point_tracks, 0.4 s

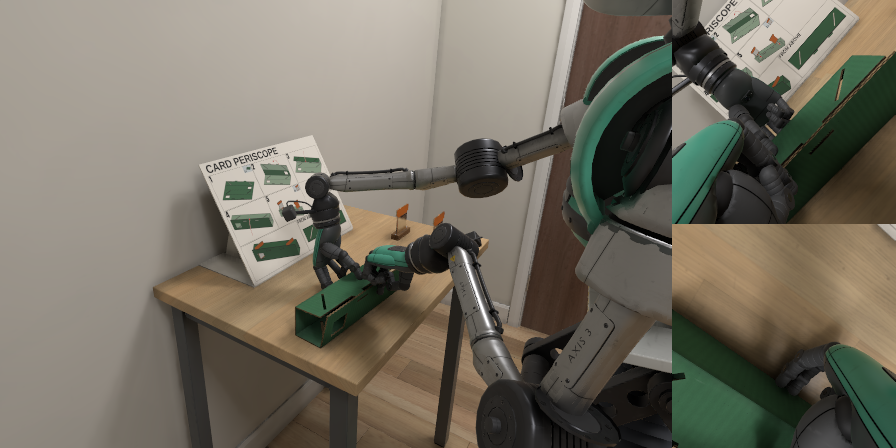R 26 131 966, 62 74 -24, -47 60 64, 61, tips 13 6 124, 24 82 125, 6 82 124, -10 40 67, -19 35 61. L 89 132 908, -27 81 52, 60 56 -58, 0, tips 22 -46 81, 17 -48 124, 6 -43 74, -10 -40 66, -20 -32 66. Base. Camera 530, 1 -93 -38
0: (312.6, 242.0, 0.994)
1: (356.7, 274.5, 0.940)
2: (338.0, 294.0, 0.992)
3: (0.013, 0.006, 0.124)
4: (0.024, 0.082, 0.125)
5: (0.006, 0.082, 0.124)
6: (-0.010, 0.040, 0.067)
7: (-0.019, 0.035, 0.061)
10: (399.9, 241.6, 0.846)
11: (382.9, 292.4, 0.902)
12: (376.4, 286.0, 0.914)
13: (0.022, -0.046, 0.081)
14: (0.017, -0.048, 0.124)
15: (0.006, -0.043, 0.074)
16: (-0.010, -0.040, 0.066)
17: (-0.020, -0.032, 0.066)
base: (0.000, 0.000, 0.000)

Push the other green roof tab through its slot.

0: (311.5, 246.1, 1.001)
1: (354.1, 279.0, 0.949)
2: (339.8, 295.4, 0.991)
3: (0.015, 0.013, 0.124)
4: (0.024, 0.081, 0.125)
5: (0.006, 0.081, 0.125)
10: (398.2, 241.3, 0.848)
11: (381.4, 292.1, 0.904)
12: (374.9, 285.7, 0.915)
14: (0.018, -0.049, 0.125)
15: (0.006, -0.043, 0.075)
